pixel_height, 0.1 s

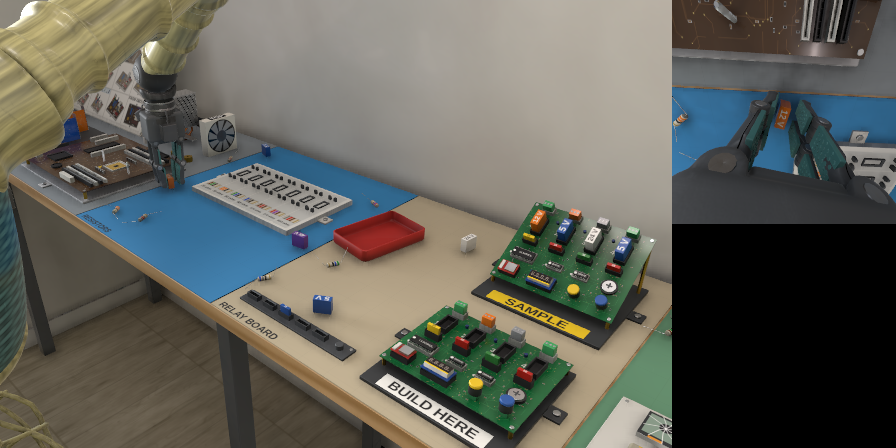R -373 525 1252, -1 100 0, 84 0 55, 26. Base. Camera 556, 0 46 89, 100 0 0

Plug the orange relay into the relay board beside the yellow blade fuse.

R168174032500500500481 B500500500
